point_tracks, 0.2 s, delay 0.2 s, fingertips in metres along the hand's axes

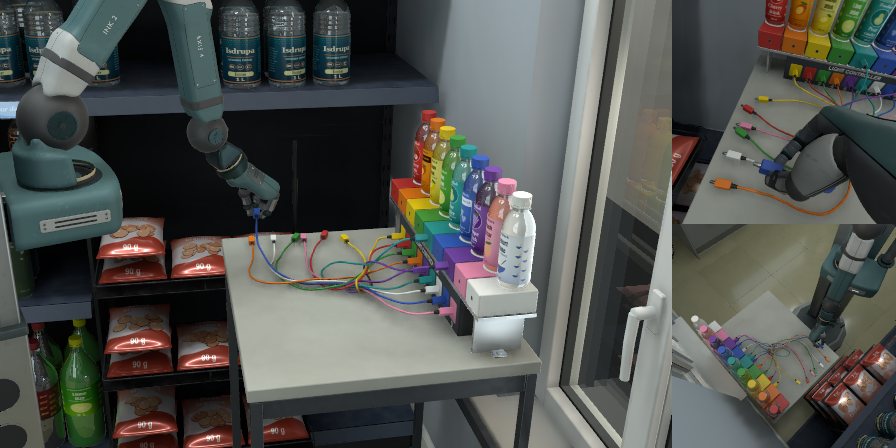R -165 -25 1705, -18 63 76, 97 24 2, 1, tips 16 35 124, 16 59 125, 6 44 64. Base. Camera 752, 1 -92 -39
0: (262.1, 172.0, 1.615)
1: (250.9, 209.9, 1.705)
2: (260.9, 212.4, 1.705)
3 thumb: (0.016, 0.035, 0.124)
4 index: (0.016, 0.059, 0.125)
5 middle: (0.006, 0.044, 0.064)
base: (0.000, 0.000, 0.000)

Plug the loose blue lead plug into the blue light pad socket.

0: (272.7, 170.9, 1.554)
1: (265.1, 205.6, 1.654)
2: (273.7, 210.0, 1.650)
3 thumb: (0.016, 0.044, 0.121)
4 index: (0.017, 0.051, 0.123)
5 middle: (0.006, 0.045, 0.063)
base: (0.000, 0.000, 0.001)
